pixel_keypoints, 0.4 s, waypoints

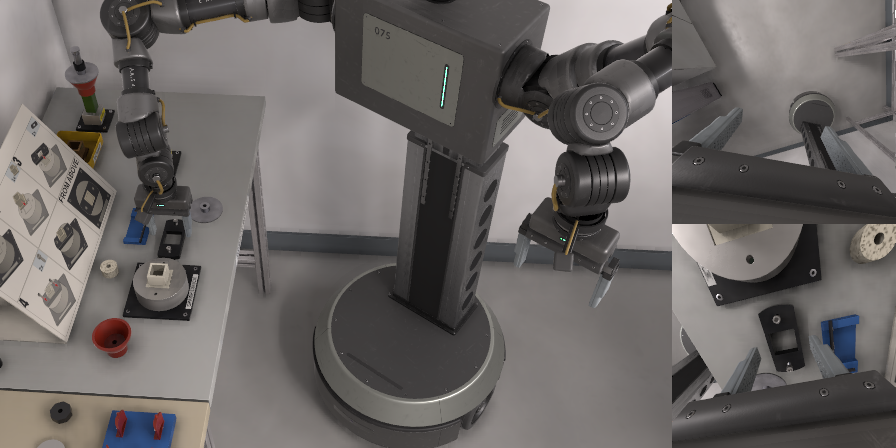R -364 12 1806, 0 65 76, -100 -5 4, 68. L 322 77 1189, 0 65 76, -80 -46 39, 110. Camera 1413, 0 -65 -76

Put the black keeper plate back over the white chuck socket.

R328462511356518510317515510 L737497500
